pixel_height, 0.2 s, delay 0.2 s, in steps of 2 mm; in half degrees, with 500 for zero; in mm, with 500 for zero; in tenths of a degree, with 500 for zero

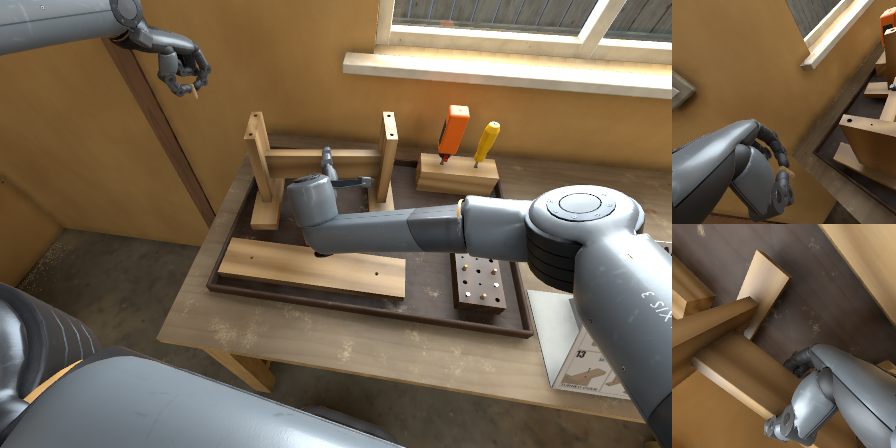R -20 484 527, 1 -1 100, 1 100 1, 63, tips 16 11 124, 28 91 125, 6 91 125, -17 91 121. L -293 345 596, 0 100 1, -46 1 -89, 0, tips 17 -35 107, 25 -54 108, 6 -45 63, -14 -42 57. Base. Camera 1463, 0 80 59, 100 0 0

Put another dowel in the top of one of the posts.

R327170480500500500485t506545486i497465495m500479496r500491500 L192089560500500500500t501496498i500505497m500500500r500501501 B500500500
